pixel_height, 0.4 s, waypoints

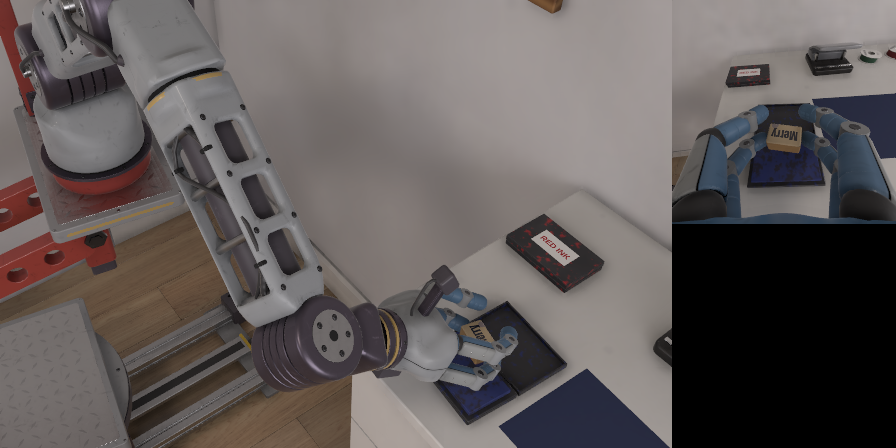R 163 682 502, 75 50 43, 50 0 -87, 33, tips 18 -24 146, 18 24 147, -18 27 147, -18 -26 147. Base. Camera 762, 0 71 70, 100 0 0

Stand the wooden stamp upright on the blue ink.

R470340071500500500501t500500500i500500500m500492498r500508498 B500500500
